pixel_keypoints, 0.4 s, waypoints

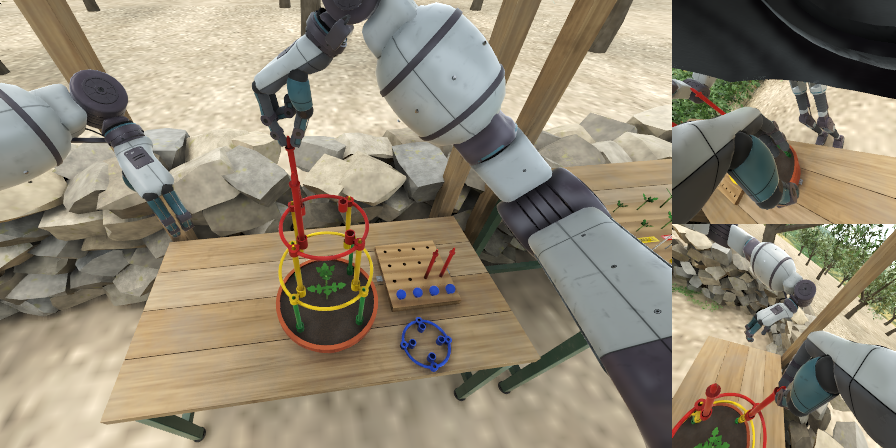R -90 -167 523, 0 70 71, -97 -18 17, 0, tips 21 46 153, 24 70 155, 9 55 79. L -368 -11 604, 1 71 70, -77 -44 46, 56, tips 22 -19 153, 33 -96 154, 9 -96 154. Head 3 46. Camera 908, 0 -70 -72

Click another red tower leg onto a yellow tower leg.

R448284527461383523452381523t501508498i501492498m500500500 L307423501325479503344504498t500500500i500500500m500500500
